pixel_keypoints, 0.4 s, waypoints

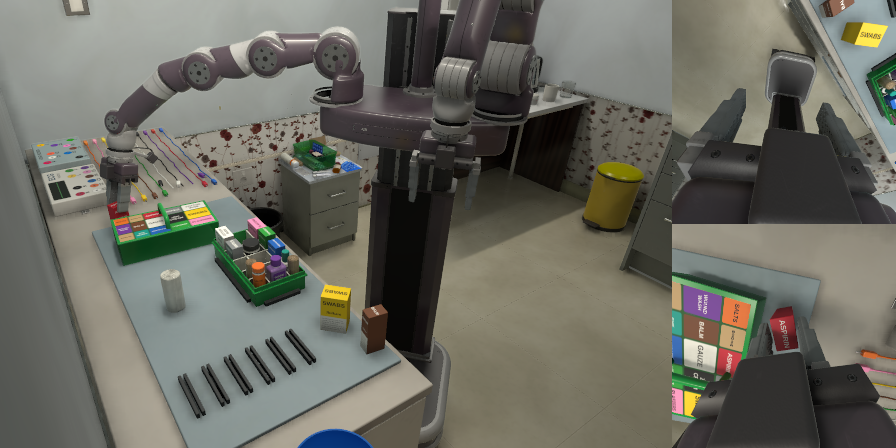R -590 -51 1307, -18 94 29, -82 -30 48, 35. L 199 -51 926, -2 86 51, -96 -16 24, 94. Base. Camera 718, 2 -86 -50

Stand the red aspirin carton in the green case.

R285406500288475502277467499 L611370500 B500500500
